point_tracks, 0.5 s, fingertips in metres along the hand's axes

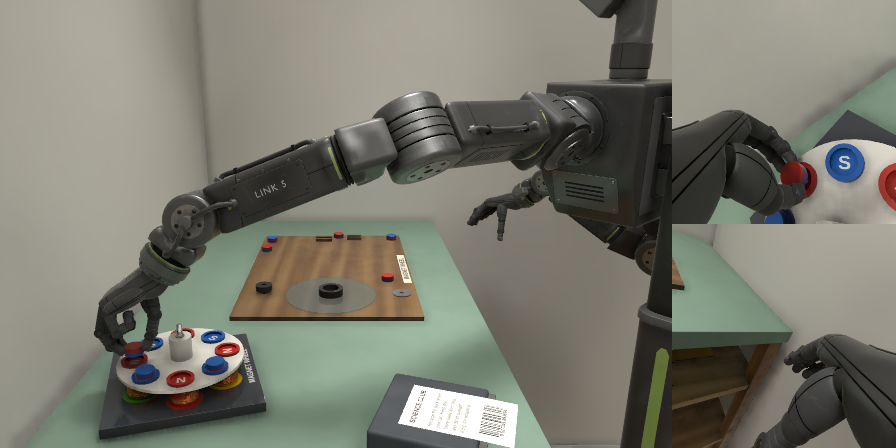R 390 14 1465, -35 91 23, -58 -40 71, 81, tips 13 -10 103, 18 89 104, 3 90 105, -11 90 102, -24 88 86. L -273 162 754, 0 96 27, 99 -4 11, 19, tips 13 -23 104, 20 -54 105, 6 -54 105, -8 -36 47, -18 -35 43. Base. Camera 430, -1 -96 -27
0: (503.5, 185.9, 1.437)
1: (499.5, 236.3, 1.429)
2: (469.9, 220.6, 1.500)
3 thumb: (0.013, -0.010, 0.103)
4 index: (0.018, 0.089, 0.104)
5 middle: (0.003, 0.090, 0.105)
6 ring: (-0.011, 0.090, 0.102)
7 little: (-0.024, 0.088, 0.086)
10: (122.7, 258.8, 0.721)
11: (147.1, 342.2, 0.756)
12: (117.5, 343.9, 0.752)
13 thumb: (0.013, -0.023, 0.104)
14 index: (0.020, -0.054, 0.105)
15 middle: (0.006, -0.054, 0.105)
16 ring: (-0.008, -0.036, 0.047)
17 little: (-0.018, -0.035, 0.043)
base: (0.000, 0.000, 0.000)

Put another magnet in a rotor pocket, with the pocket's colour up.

0: (503.6, 185.9, 1.437)
1: (499.6, 236.3, 1.429)
2: (470.0, 220.6, 1.500)
10: (122.7, 263.5, 0.720)
11: (141.8, 346.4, 0.756)
12: (123.0, 347.5, 0.754)
13 thumb: (0.013, -0.027, 0.103)
14 index: (0.020, -0.051, 0.105)
15 middle: (0.006, -0.053, 0.104)
16 ring: (-0.008, -0.035, 0.049)
17 little: (-0.018, -0.035, 0.044)
